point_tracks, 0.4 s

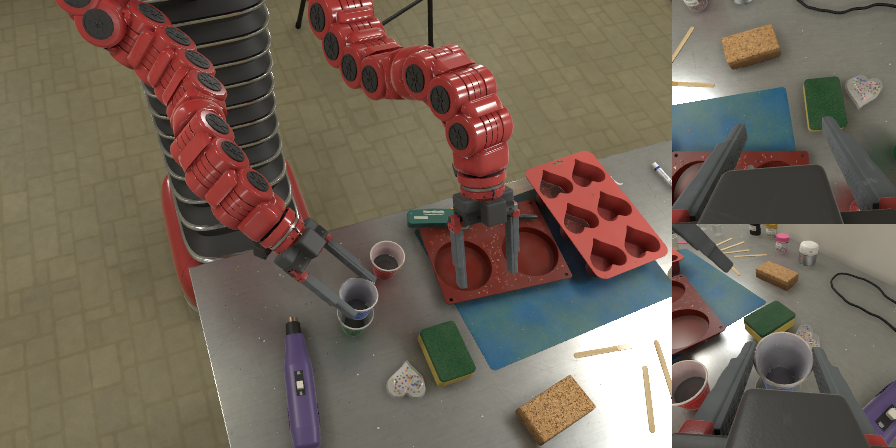R 35 109 951, 75 63 22, -48 74 -48, 55. L 237 76 957, 15 90 41, -95 25 -19, 77. Camera 991, 4 -53 -84
0: (299.0, 245.2, 0.924)
1: (368.2, 274.1, 0.969)
2: (346.1, 312.3, 0.933)
10: (482.1, 201.3, 0.908)
11: (458.1, 279.4, 0.947)
12: (513.6, 263.3, 0.966)

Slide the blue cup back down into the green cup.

0: (298.7, 257.4, 0.956)
1: (365.3, 285.1, 1.001)
2: (345.0, 321.3, 0.965)
10: (482.0, 201.4, 0.908)
11: (458.1, 279.5, 0.947)
12: (513.6, 263.3, 0.966)
